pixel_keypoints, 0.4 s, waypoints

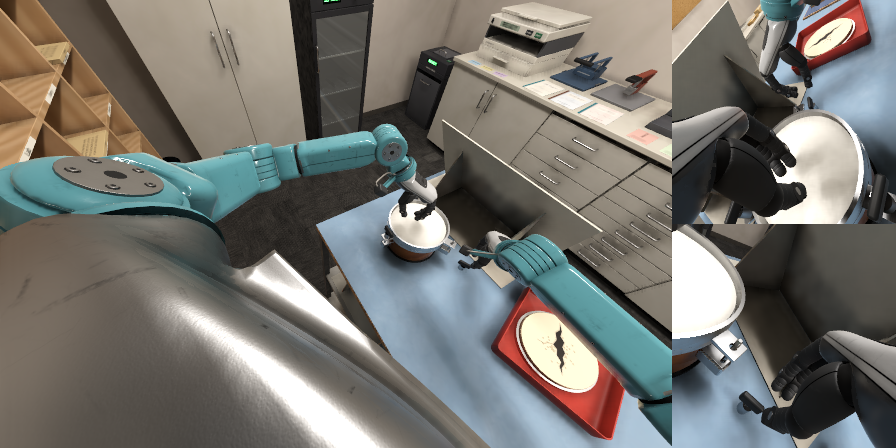R 373 94 593, 0 57 82, 55 -68 48, 19, tips 15 30 125, 21 64 125, 4 64 125. L 206 -27 612, -1 57 82, -98 -15 9, 19, tips 16 -30 124, 21 -64 125, 5 -64 125. Base. Camera 615, 0 -57 -82

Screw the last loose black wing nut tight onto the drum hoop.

R662522530634562529636549521t500500500i500500500m500500500 L588441513565484511582489510t500500500i500500500m500500500
